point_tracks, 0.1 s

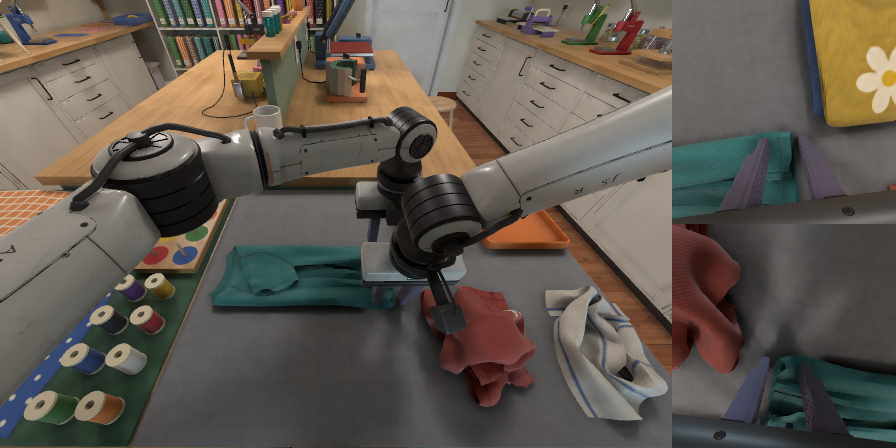R 99 133 459, -1 55 83, -100 1 -1, 39. L 100 57 533, 0 70 72, 100 -1 1, 38. Base. Head 0 46. Camera 1258, 0 -70 -72
0: (404.2, 269.5, 0.359)
1: (404.6, 295.3, 0.459)
2: (372.8, 295.7, 0.458)
10: (390.7, 208.0, 0.447)
11: (395.4, 249.5, 0.533)
12: (368.3, 249.7, 0.533)
base: (0.000, 0.000, 0.000)
head: (-0.001, 0.798)

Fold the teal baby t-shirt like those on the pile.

0: (403.4, 270.3, 0.362)
1: (404.0, 295.7, 0.462)
2: (372.4, 296.1, 0.461)
10: (390.3, 208.8, 0.450)
11: (395.1, 250.0, 0.536)
12: (368.1, 250.3, 0.536)
head: (-0.001, 0.800)
